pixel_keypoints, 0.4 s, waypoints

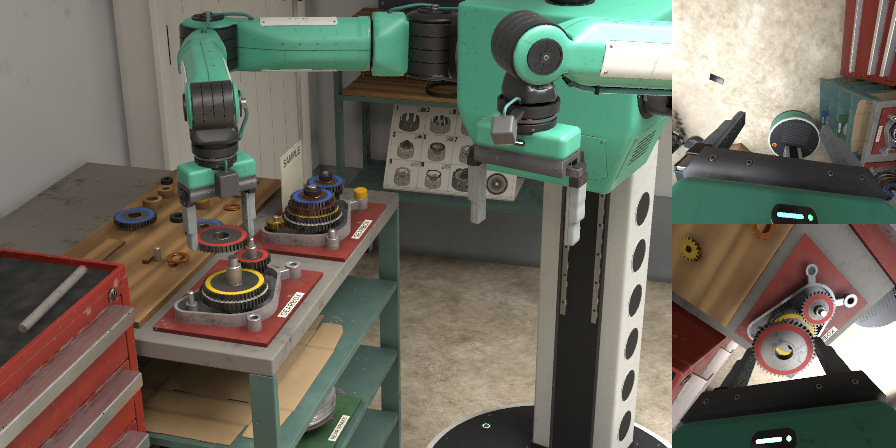R -178 16 1731, 2 92 40, 86 -22 47, 84. L 219 -2 1306, 3 91 40, -81 -21 54, 110. Base. Camera 836, -3 -92 -40

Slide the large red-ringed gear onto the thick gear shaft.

R392420501369539502423517500 L689351500637479500737514500 B500500500
